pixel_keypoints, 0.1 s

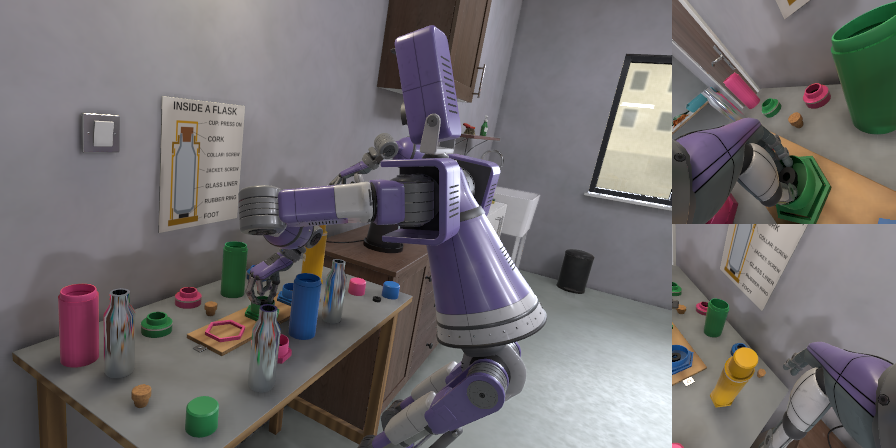R 38 -87 1489, -12 96 24, -96 -18 21, 96, tips 15 -11 123, 24 105 124, 6 106 125, -10 40 66. L -203 206 1184, -13 96 25, 87 -1 50, 22, tips 13 -25 125, 24 -62 125, 6 -61 124, -10 -43 56. Base. Camera 571, 13 -96 -24

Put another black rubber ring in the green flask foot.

R515409500t500499500i500500500m500500500r500500500 L429551500434610502416613498t500500500i500497500m500494501r500501501 B500500500
